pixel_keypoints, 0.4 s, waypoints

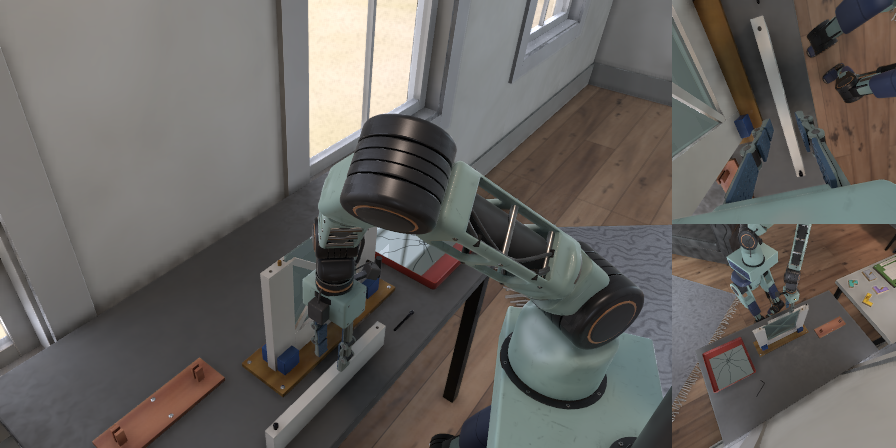R -7 241 1012, -2 79 61, 78 40 -49, 41. Base. Camera 934, 2 -79 -61

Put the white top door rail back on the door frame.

R496631507 B500500500
